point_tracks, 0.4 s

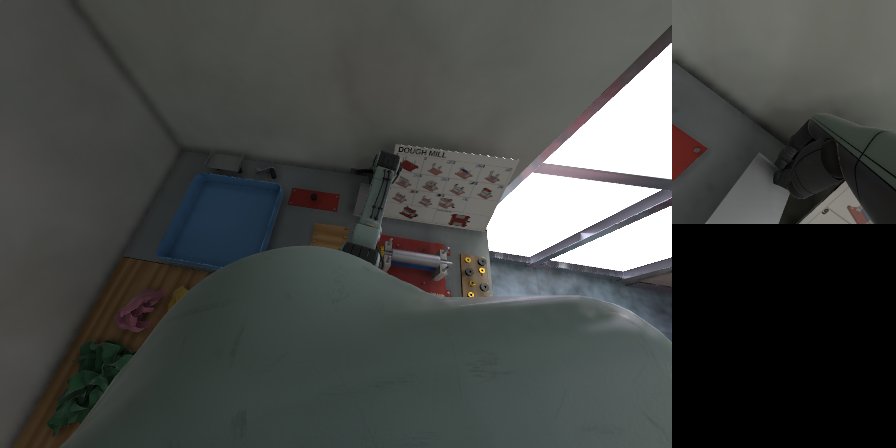R 148 -158 1040, -2 55 84, 16 -82 54, 0, tips 20 48 148, 27 65 150, 8 64 148, -13 49 74. Base. Camera 1751, 0 -45 -89
0: (376.3, 161.4, 0.940)
1: (371.5, 185.5, 1.035)
2: (371.9, 181.9, 1.046)
3: (0.020, 0.048, 0.148)
4: (0.027, 0.065, 0.150)
5: (0.008, 0.064, 0.148)
6: (-0.013, 0.049, 0.074)
base: (0.000, 0.000, 0.000)

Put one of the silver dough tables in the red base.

0: (383.0, 139.7, 0.835)
1: (376.7, 168.9, 0.930)
2: (377.3, 165.0, 0.941)
3: (0.026, 0.087, 0.127)
4: (0.026, 0.044, 0.140)
5: (0.006, 0.047, 0.139)
6: (-0.013, 0.050, 0.069)
